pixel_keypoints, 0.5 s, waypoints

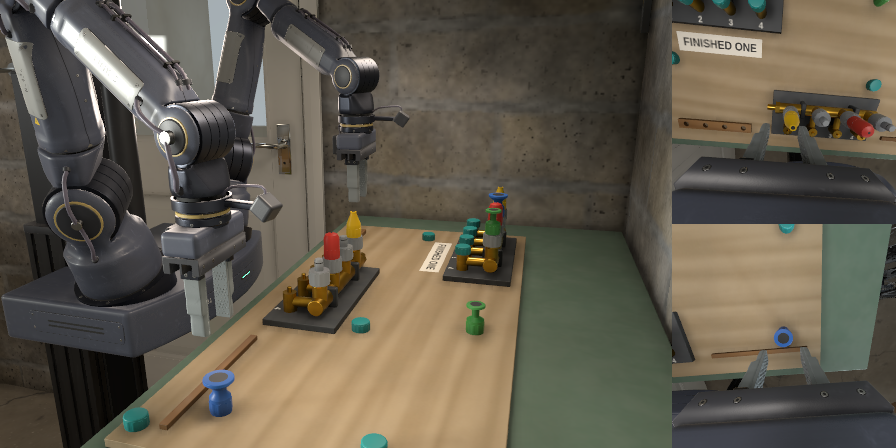R -150 112 720, 3 96 28, -32 27 -91, 46. L 43 -61 1155, 3 96 27, -32 27 -91, 40. Base. Camera 447, -3 -96 -27

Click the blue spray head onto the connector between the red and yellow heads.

R371535514394651519364692508 L555354583551443583558434579 B500500500
